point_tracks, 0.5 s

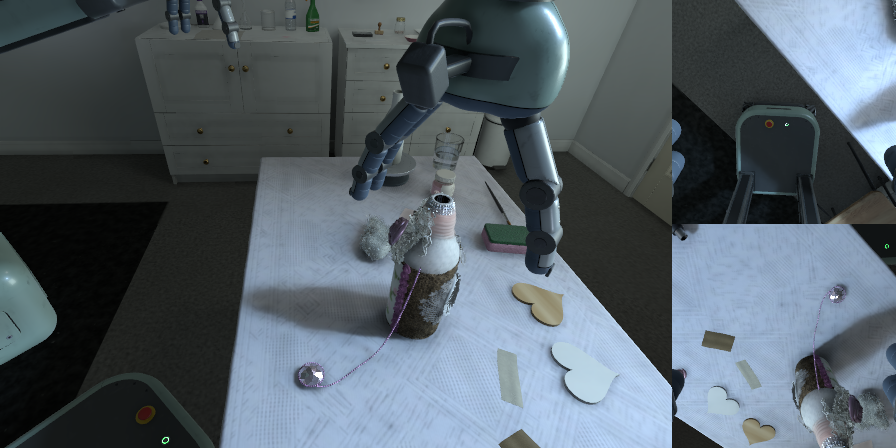R 85 -9 291, -4 80 60, -77 -41 49, 126, tips 0 -75 146, 12 74 147, -12 74 147. L -217 -318 606, -4 80 60, 77 41 -49, 126, tips 0 75 145, 12 -74 147, -12 -74 147. Camera 1274, 4 -80 -60
0: (486.8, 46.1, 0.218)
1: (539.0, 252.8, 0.255)
2: (367.5, 178.6, 0.326)
3: (0.000, -0.075, 0.146)
4: (0.012, 0.074, 0.147)
5: (-0.012, 0.074, 0.147)
10: (188.6, -62.5, 0.533)
11: (231.3, 37.1, 0.570)
12: (178.2, 23.3, 0.641)
13: (0.000, 0.075, 0.145)
14: (0.012, -0.074, 0.147)
15: (-0.012, -0.074, 0.147)

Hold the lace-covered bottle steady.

0: (473.1, 72.7, 0.232)
1: (507.1, 263.8, 0.269)
2: (376.3, 192.5, 0.340)
3: (0.000, -0.063, 0.146)
4: (0.012, 0.061, 0.147)
5: (-0.012, 0.061, 0.147)
10: (191.6, -46.3, 0.534)
11: (237.4, 49.7, 0.567)
12: (189.9, 38.3, 0.649)
